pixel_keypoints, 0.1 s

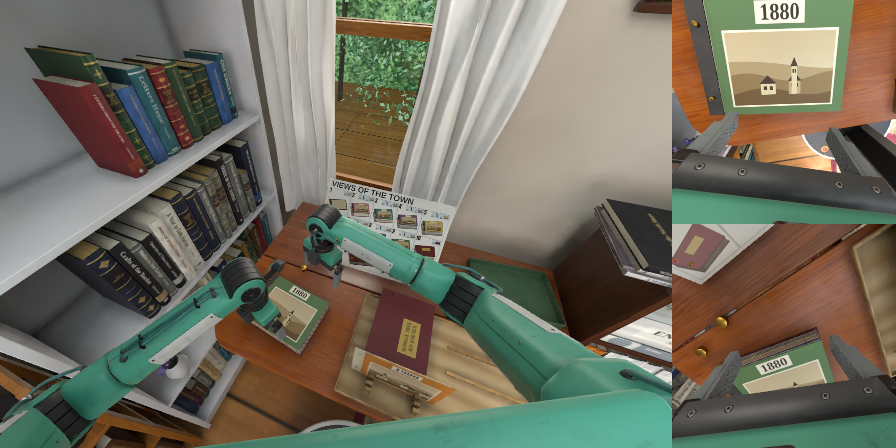R -45 148 777, -7 74 66, 74 49 -46, 110. L -183 254 668, 3 67 74, 75 48 -46, 110. Base. Head -6 45. Camera 774, 2 -70 -71

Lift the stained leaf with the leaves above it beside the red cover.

R468523514452550504485579521 L407614494438663504403624487 B500500500 E500501
